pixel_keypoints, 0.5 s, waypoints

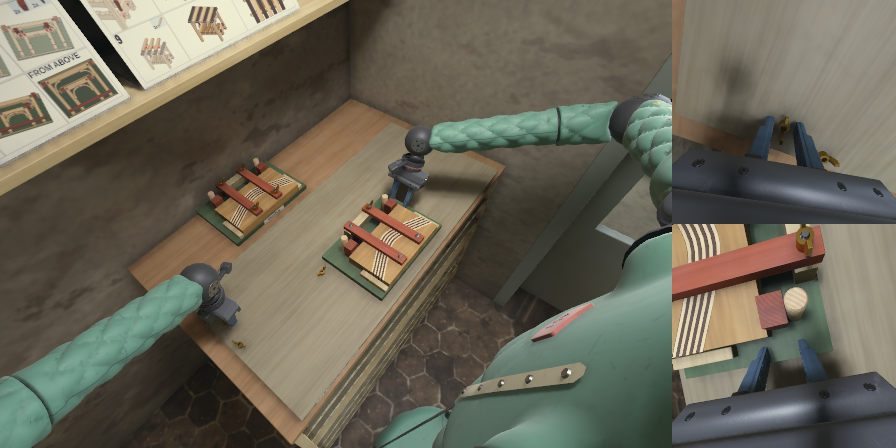R 205 -76 1133, -19 79 58, -76 -49 42, 40. L -293 255 938, 5 60 80, 88 36 -32, 28. Base. Camera 914, -5 -60 -80

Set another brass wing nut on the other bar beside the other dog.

R573419506570475504553460508 L376603487395634493389629483 B500500500
